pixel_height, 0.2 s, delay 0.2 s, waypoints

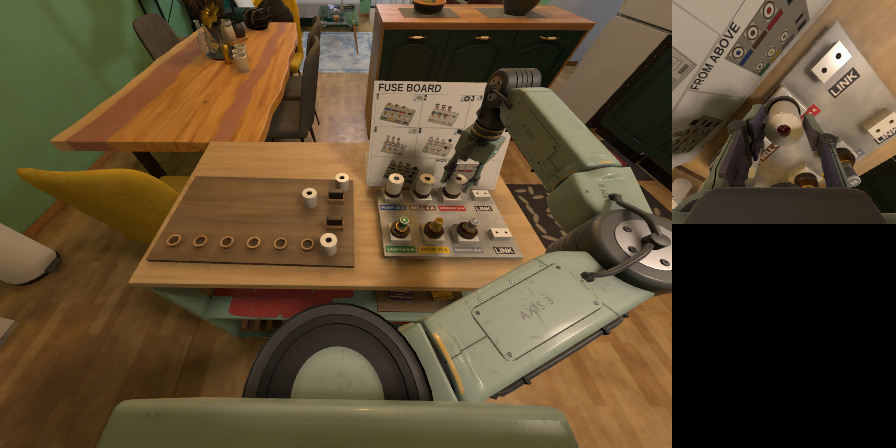R 349 448 488, 0 100 0, 66 0 -75, 50. Base. Head 1 53. Camera 537, 0 80 60, 100 0 0

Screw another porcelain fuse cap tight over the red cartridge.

R457179090500549500487 B500500500 E503497
